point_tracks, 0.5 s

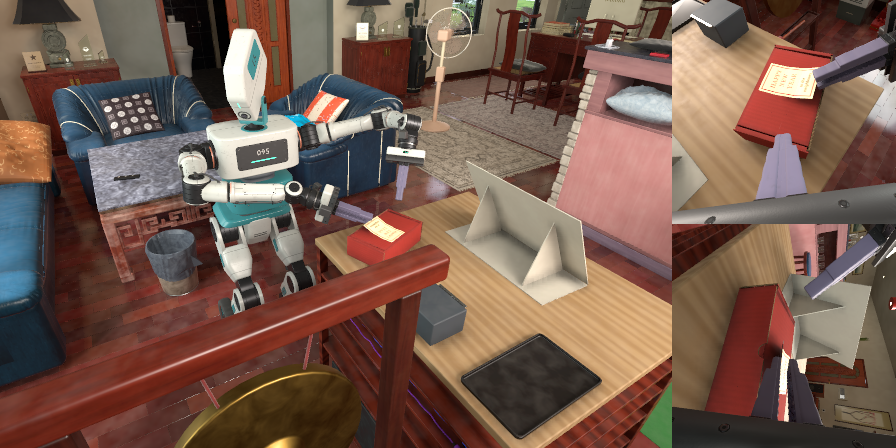R 105 -18 1391, 94 33 4, 26 -68 -68, 10. L 217 -93 1457, -16 99 -5, -97 -15 21, 0. Base. Camera 1680, 0 -85 -53
0: (332.4, 205.6, 1.386)
1: (365.6, 220.8, 1.401)
2: (368.5, 214.4, 1.380)
10: (403.6, 161.8, 1.463)
11: (395.3, 195.6, 1.459)
12: (401.1, 196.4, 1.455)
base: (0.000, 0.000, 0.000)

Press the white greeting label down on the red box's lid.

0: (327.4, 203.7, 1.385)
1: (360.6, 218.9, 1.400)
2: (363.4, 212.6, 1.379)
10: (403.6, 161.8, 1.463)
11: (395.1, 195.6, 1.459)
12: (401.2, 196.4, 1.455)
